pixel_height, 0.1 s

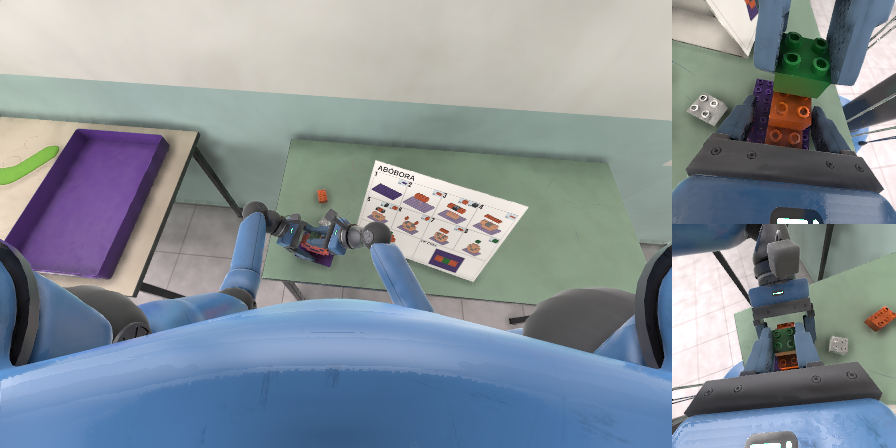R -66 770 305, -75 62 24, 31 0 95, 31. L -70 856 306, 76 60 -25, -31 0 -95, 76. Base. Camera 891, 0 91 41, 100 0 0

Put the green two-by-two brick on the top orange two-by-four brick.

R314236118502500502469 L314245034 B500500500
